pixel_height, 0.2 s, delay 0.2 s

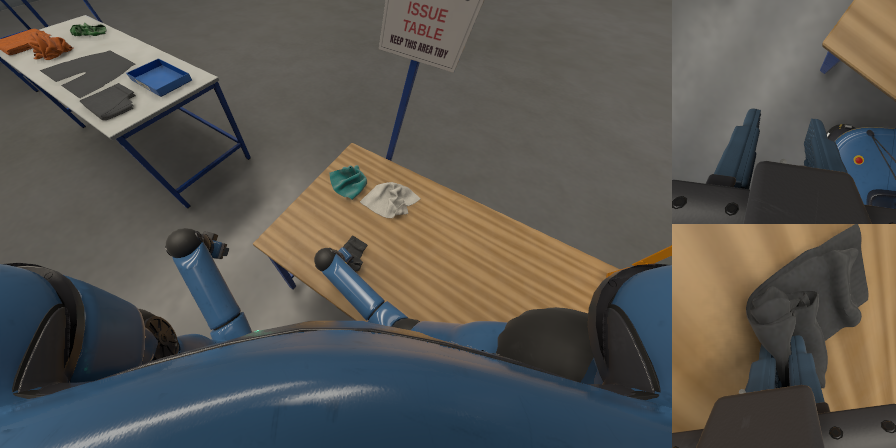R 49 873 324, 36 88 30, 68 -47 56, 14. L -403 706 304, -15 93 32, 97 21 -15, 42. Base. Head 0 60. Camera 898, 0 87 50, 100 0 0

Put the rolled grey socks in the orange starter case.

R343266028496499505493 L217249192 B500500500 E500499
